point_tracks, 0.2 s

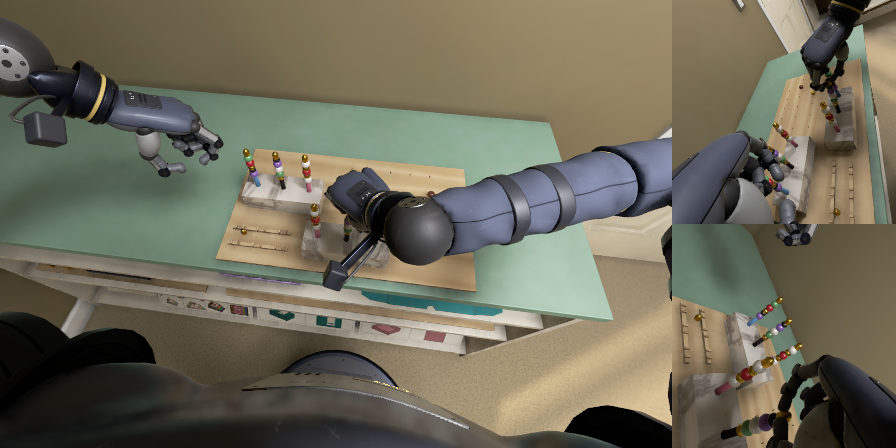R 25 -19 531, 7 23 97, -61 -76 22, 1, tips 20 34 106, 22 55 108, 7 45 62, -10 43 56, -22 42 51. L -226 -90 478, 3 55 83, -89 40 -23, 11, tips 18 -29 106, 18 -65 108, 6 -43 74, -10 -41 66, -22 -39 60. Base. Head 8 60. Camera 609, 0 -50 -86
0: (347.5, 189.8, 0.415)
1: (352.9, 216.8, 0.529)
2: (345.6, 207.9, 0.534)
3: (0.020, 0.034, 0.106)
4: (0.022, 0.055, 0.108)
5: (0.007, 0.045, 0.062)
6: (-0.010, 0.043, 0.056)
7: (-0.022, 0.042, 0.051)
10: (153.9, 100.2, 0.378)
11: (184.7, 170.6, 0.475)
12: (203.7, 163.8, 0.482)
13: (0.018, -0.029, 0.106)
14: (0.018, -0.065, 0.108)
15: (0.006, -0.043, 0.074)
16: (-0.010, -0.041, 0.066)
17: (-0.022, -0.039, 0.060)
base: (0.000, 0.000, 0.000)
head: (0.143, 1.044)

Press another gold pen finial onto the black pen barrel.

0: (347.4, 189.9, 0.415)
1: (352.7, 216.7, 0.530)
2: (345.8, 208.2, 0.534)
3: (0.021, 0.044, 0.100)
4: (0.021, 0.046, 0.102)
5: (0.007, 0.045, 0.063)
7: (-0.021, 0.041, 0.052)
10: (153.8, 100.2, 0.378)
11: (184.6, 170.7, 0.475)
12: (203.7, 163.8, 0.482)
13: (0.018, -0.029, 0.107)
14: (0.017, -0.065, 0.108)
16: (-0.010, -0.041, 0.065)
17: (-0.021, -0.039, 0.059)
